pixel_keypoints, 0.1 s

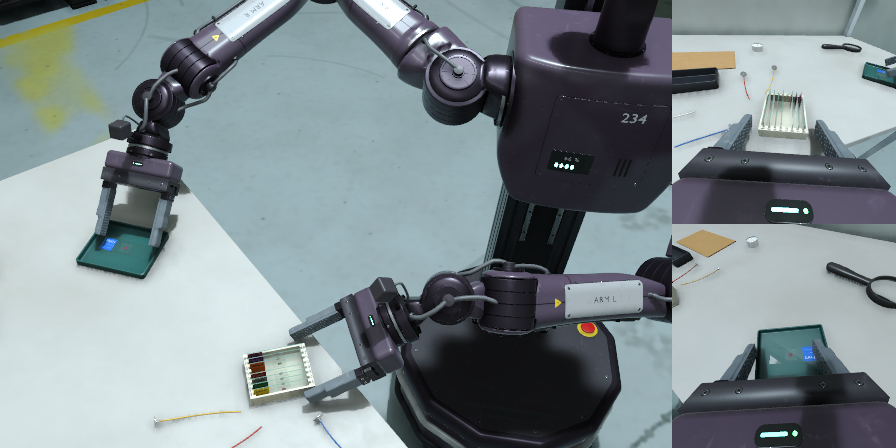R -322 14 1087, -21 97 -8, -96 -19 18, 81. L -39 186 942, -89 43 13, -24 -70 68, 90. Camera 826, 1 -70 -71

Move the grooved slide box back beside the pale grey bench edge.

R318400475339525475265504477 L550649500462653501480759498
